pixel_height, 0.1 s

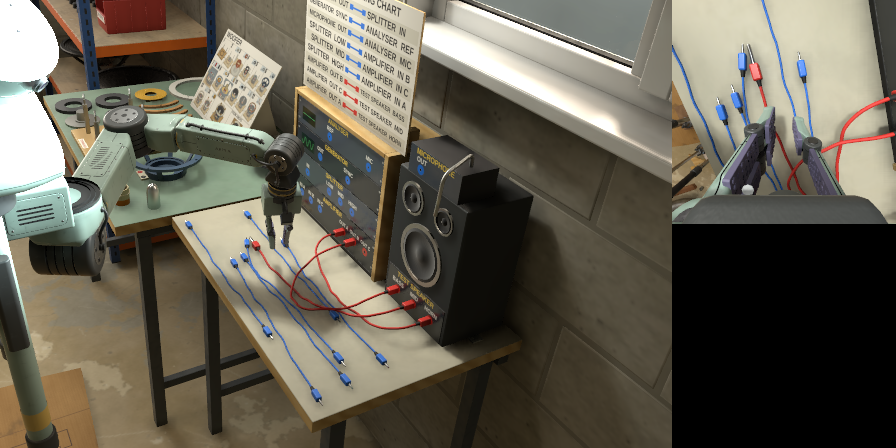R -76 876 1350, -4 98 20, 98 -1 22, 21. Base. Camera 954, 4 52 85, 100 -7 0

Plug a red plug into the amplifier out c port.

R266234065500483501500 B500500500
